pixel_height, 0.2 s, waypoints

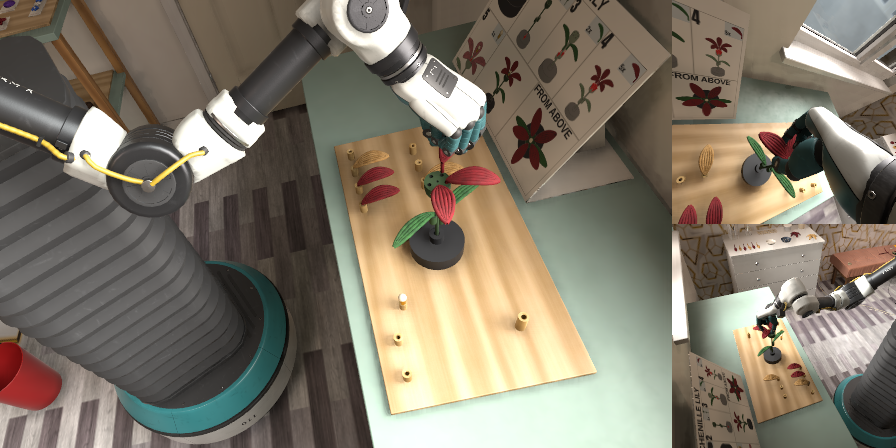R 76 479 463, -1 100 8, 89 5 -45, 11, tips 15 28 125, 15 65 125, 7 44 71, -10 41 62, -22 39 57. Base. Camera 712, -13 80 58, 99 16 0

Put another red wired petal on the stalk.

R448141232499500500489t500503499i500498499m500500500r500500500l500500500 B500500500
